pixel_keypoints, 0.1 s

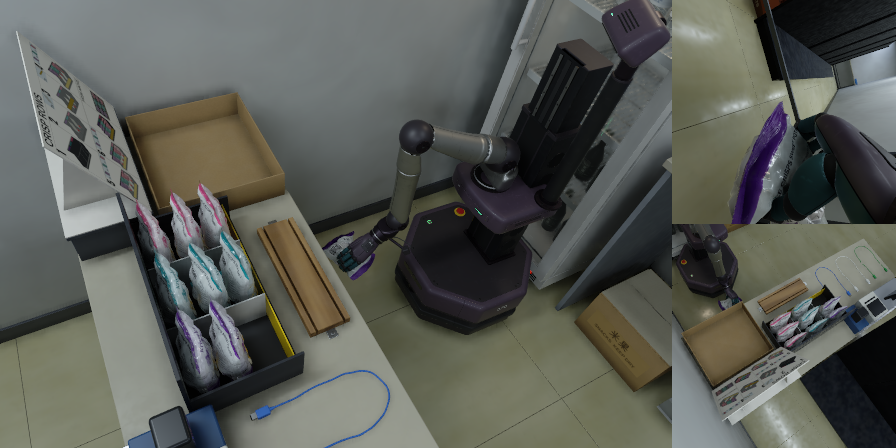R 50 134 1822, -50 37 78, -57 55 -62, 68, tips 15 -1 124, 20 84 126, 4 81 125, -13 79 122, -27 78 109. Base. Camera 1896, 8 -63 -77

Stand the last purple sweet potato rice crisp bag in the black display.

R532532489520539487508558492t499505501i500498500m500498500r501498499l500500500 B500500500
